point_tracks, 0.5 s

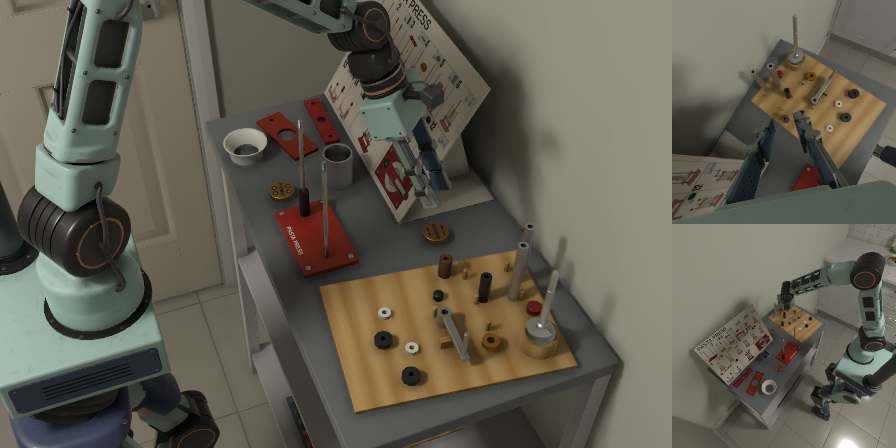R 149 -56 1304, 42 76 49, -42 64 -64, 35. Base. Camera 1089, -1 -71 -71
0: (402.3, 121.7, 1.245)
1: (438.6, 175.2, 1.321)
2: (426.2, 197.2, 1.286)
base: (0.000, 0.000, 0.000)

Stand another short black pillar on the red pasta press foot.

0: (457.6, 176.0, 1.238)
1: (490.5, 224.0, 1.318)
2: (482.6, 248.3, 1.282)
